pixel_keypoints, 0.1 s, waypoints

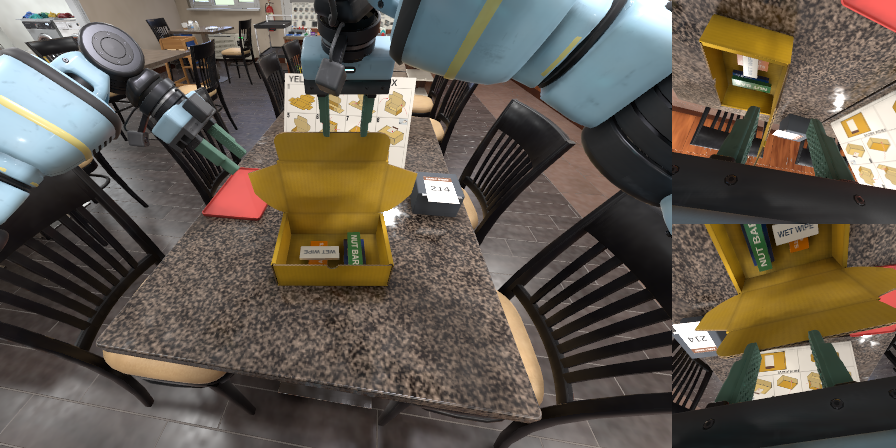R 15 -159 399, 1 45 89, -100 0 1, 50. L -198 -128 476, 62 54 57, -4 -71 71, 50. Base. Head 0 44. Camera 1220, 0 -72 -69

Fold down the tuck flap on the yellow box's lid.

R510291517530389520486390520 L339329504403388503394416503 B500500500
